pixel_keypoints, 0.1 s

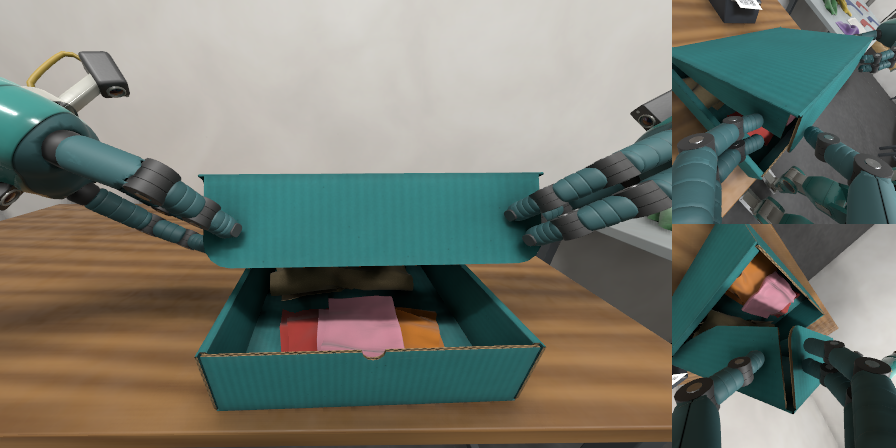R 173 -2 202, -80 47 37, -45 -6 -89, 38, tips 0 -28 145, 12 27 146, -12 25 147. L -107 3 194, 74 48 48, 60 -14 -79, 40, tips 0 29 146, 12 -29 147, -12 -28 147. Base. Head 0 24. Camera 1073, 0 -91 -40

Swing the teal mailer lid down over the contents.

R868408493679522499698528521t500500499i500502500m500496499 L180403478384533517372532496t500500500i500506499m500499500
